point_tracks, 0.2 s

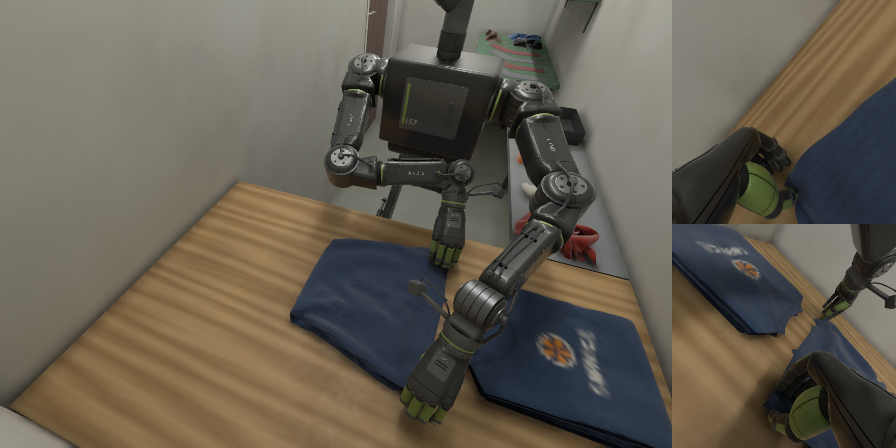R 297 88 861, -2 72 69, -20 67 -71, 26, tips 15 26 124, 21 67 125, 4 67 125, -13 68 122, -28 70 109. L 153 321 610, -1 73 68, 66 -51 56, 26, tips 15 -26 124, 21 -67 125, 4 -67 125, -12 -68 122, -28 -70 109. Base. Camera 675, 2 -73 -69
0: (459.0, 223.6, 0.778)
1: (445.6, 249.8, 0.877)
2: (446.4, 262.6, 0.845)
3: (0.015, 0.026, 0.124)
4: (0.021, 0.067, 0.125)
5: (0.004, 0.067, 0.125)
6: (-0.013, 0.068, 0.122)
7: (-0.028, 0.070, 0.109)
10: (429.4, 365.1, 0.528)
11: (422.2, 383.0, 0.623)
12: (409.7, 402.5, 0.597)
13: (0.015, -0.026, 0.124)
14: (0.021, -0.067, 0.125)
15: (0.004, -0.067, 0.125)
16: (-0.012, -0.068, 0.122)
17: (-0.028, -0.070, 0.109)
base: (0.000, 0.000, 0.000)

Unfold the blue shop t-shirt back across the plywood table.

0: (458.6, 224.7, 0.780)
1: (445.2, 250.7, 0.879)
2: (446.0, 263.5, 0.846)
3: (0.015, 0.026, 0.125)
4: (0.021, 0.068, 0.125)
10: (429.1, 365.8, 0.530)
11: (422.1, 383.5, 0.624)
12: (409.4, 403.1, 0.598)
14: (0.021, -0.068, 0.125)
